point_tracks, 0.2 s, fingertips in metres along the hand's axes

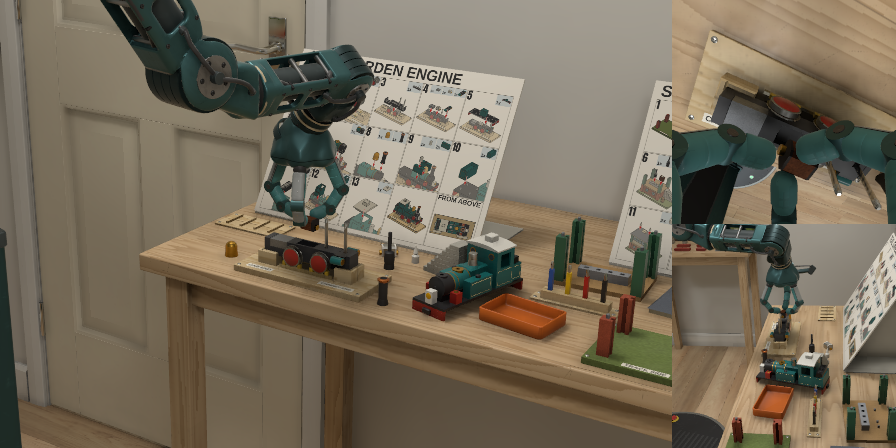R -48 -3 1664, -1 94 33, 80 21 -56, 18, tips 0 -15 134, 16 9 137, -17 10 136. Base. Camera 1433, 2 -94 -33
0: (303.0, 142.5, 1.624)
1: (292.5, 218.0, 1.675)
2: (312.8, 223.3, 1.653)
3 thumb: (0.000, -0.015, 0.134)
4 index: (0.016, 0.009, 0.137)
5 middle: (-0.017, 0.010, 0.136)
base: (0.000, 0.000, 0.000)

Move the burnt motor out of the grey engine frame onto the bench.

0: (310.8, 145.1, 1.638)
1: (305.3, 220.5, 1.686)
2: (315.1, 224.6, 1.669)
3 thumb: (0.000, -0.016, 0.133)
4 index: (0.009, 0.005, 0.132)
5 middle: (-0.010, 0.006, 0.132)
